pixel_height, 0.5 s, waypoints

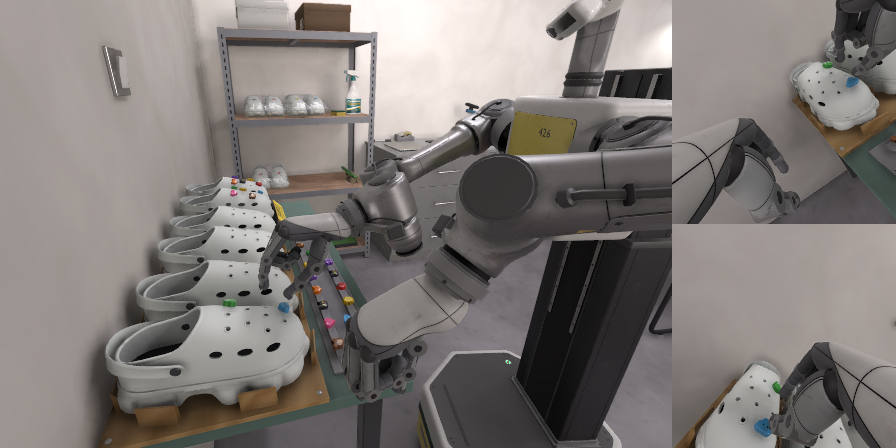R -93 293 448, -45 85 -28, -86 -50 -13, 12, tips 15 30 134, 16 71 136, 7 46 76, -11 44 70. L 49 322 284, -1 100 -1, 97 1 26, 15, tips 15 -29 135, 17 -72 135, 7 -47 81, -11 -44 71. Camera 430, 0 39 92, 100 1 0

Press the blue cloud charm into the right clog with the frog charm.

R275290128500500500499t500500500i500500499m500501504r500500501 L379384108500500500501t500500500i500500500m500500500r500500500
